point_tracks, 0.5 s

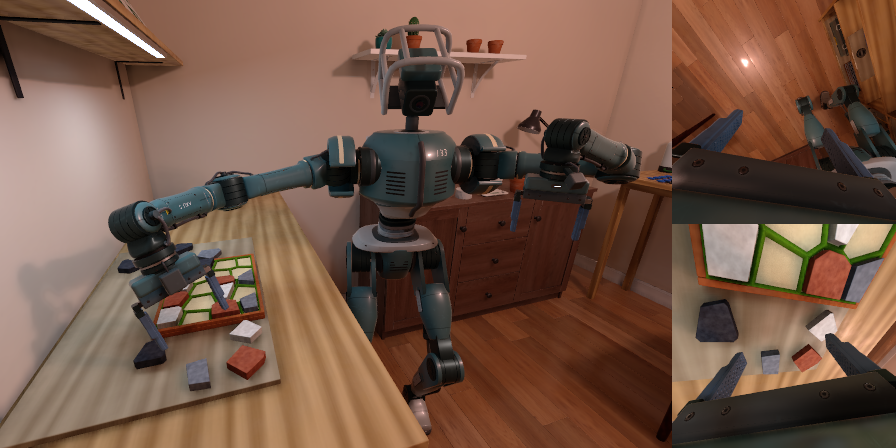R -266 183 609, 35 90 27, 70 -44 56, 110. L 469 13 735, 1 93 36, -90 -15 41, 110. Base. Camera 462, -1 -93 -36
0: (161.0, 265.8, 0.577)
1: (158.0, 343.6, 0.573)
2: (223.9, 300.9, 0.645)
10: (555.4, 176.5, 0.692)
11: (510.4, 224.3, 0.762)
12: (577.3, 233.5, 0.709)
base: (0.000, 0.000, 0.000)

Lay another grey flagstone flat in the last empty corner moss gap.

0: (173.4, 278.3, 0.520)
1: (154.3, 356.1, 0.535)
2: (232.5, 322.1, 0.592)
10: (555.3, 176.5, 0.692)
11: (510.3, 224.4, 0.762)
12: (577.1, 233.6, 0.709)
